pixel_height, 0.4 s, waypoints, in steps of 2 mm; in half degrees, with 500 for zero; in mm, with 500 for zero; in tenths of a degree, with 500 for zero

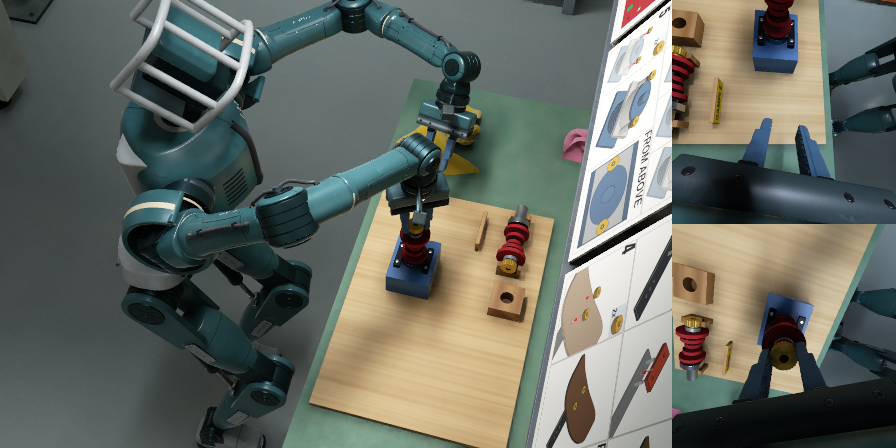R 95 1475 1085, -1 100 0, -98 -1 -20, 30. L 146 1518 1279, -25 84 -48, -89 0 46, 31. Base. Camera 2521, -3 80 59, 100 4 0

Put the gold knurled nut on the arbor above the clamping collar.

R415224523499560501490 L434161502
